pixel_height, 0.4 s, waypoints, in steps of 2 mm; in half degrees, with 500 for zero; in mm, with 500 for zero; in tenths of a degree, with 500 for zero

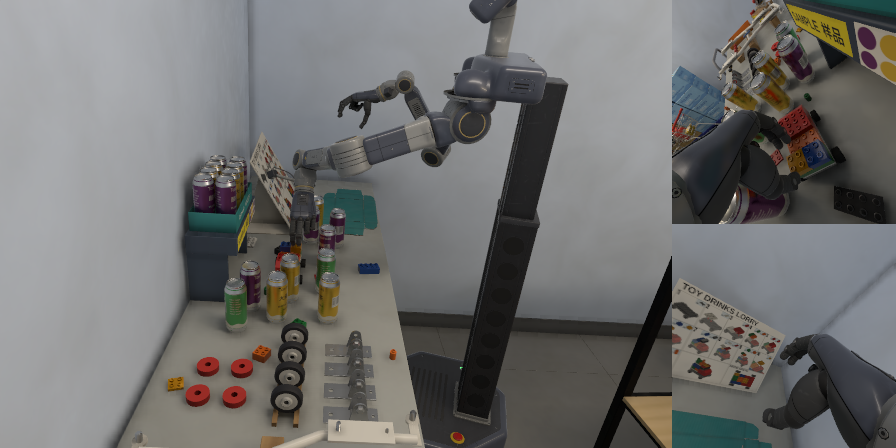R 80 375 1755, -35 93 11, -89 -37 26, 74, tips 15 2 124, 24 91 125, 7 91 126, -10 41 66, -22 39 59. L -80 644 1288, 0 100 0, -1 0 100, 41, tips 15 -19 124, 24 -75 126, 7 -75 126, -10 -40 66, -21 -39 60. Base. Camera 1568, 3 42 91, 100 -6 0

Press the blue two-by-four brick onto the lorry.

R355144564498488490502t500499500i500501500m500502500r500500500l500500499 L297215501489554503501t500501500i500500500m500500500r500500500l500500500 B500500500
